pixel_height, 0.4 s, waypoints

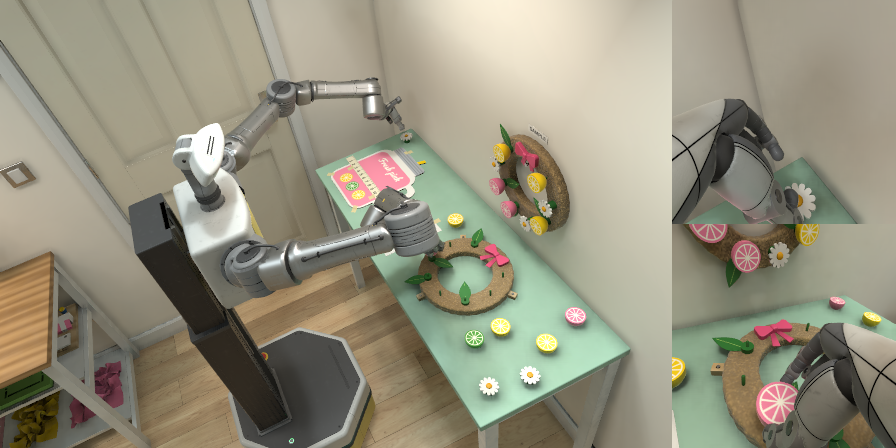R 32 1218 1067, 19 91 37, 88 0 -47, 29, tips 13 18 134, 16 79 136, 7 48 68, -11 47 60. L 3 1211 1726, 46 88 7, 15 0 -99, 21, tips 15 -24 122, 17 -77 123, 7 -47 80, -11 -43 71. Base. Camera 1301, -15 70 70, 98 21 0

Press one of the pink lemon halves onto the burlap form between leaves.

R430246082500499500484t501525494i503476493m500500500r500499501 L401122090500500500499t500499500i500500500m500500500r500500500 B500500500
